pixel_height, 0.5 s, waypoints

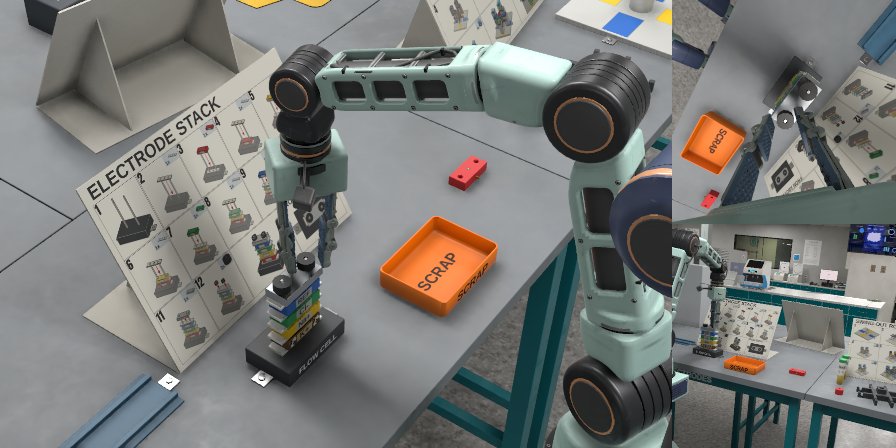R -31 1015 1077, 0 100 0, -97 0 -26, 35. Base. Camera 1182, 1 67 75, 100 -1 0

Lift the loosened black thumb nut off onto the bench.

R305252167500624500500 B500500500
